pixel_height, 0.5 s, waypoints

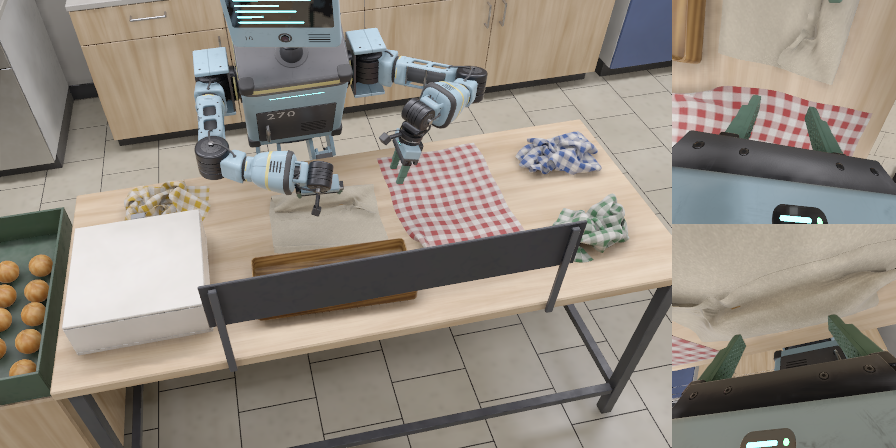R -96 1317 1429, -6 82 57, -99 0 -12, 110. L 140 1242 1427, -25 97 -5, -19 0 98, 60. Base. Camera 1386, -2 71 70, 100 3 0

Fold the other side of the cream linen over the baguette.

R309194107478448472500 L396171144
